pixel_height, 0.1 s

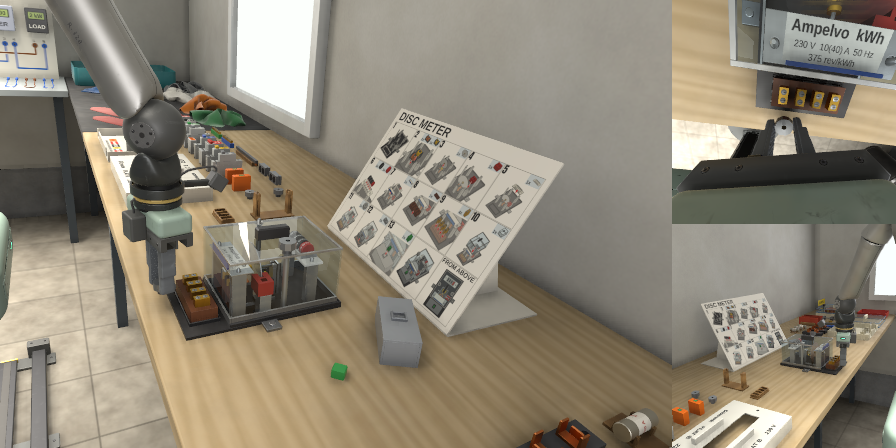R -221 371 625, 0 100 0, 67 0 -74, 25. Base. Camera 414, 4 38 92, 99 -10 0

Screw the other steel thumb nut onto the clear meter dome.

R164259075500492500491 B500500500
